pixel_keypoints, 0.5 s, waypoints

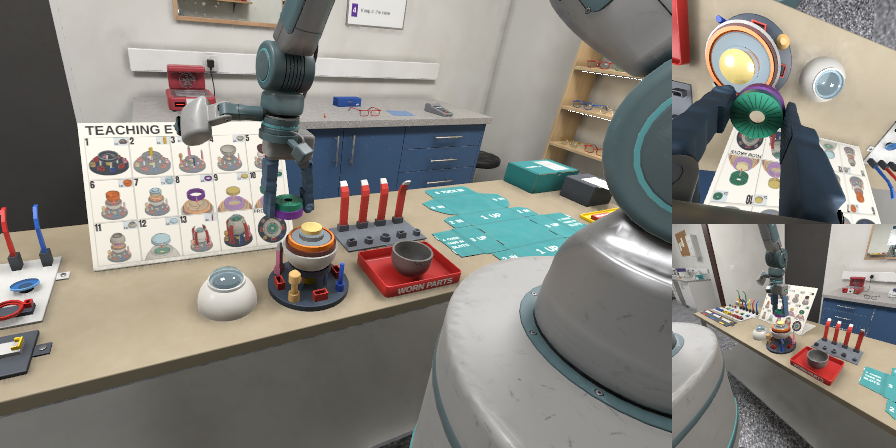R -118 -29 725, -15 89 43, -91 5 -42, 58. Base. Camera 481, 8 -89 -46

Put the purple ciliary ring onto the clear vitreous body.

R468396486478488484443491488 B500500500
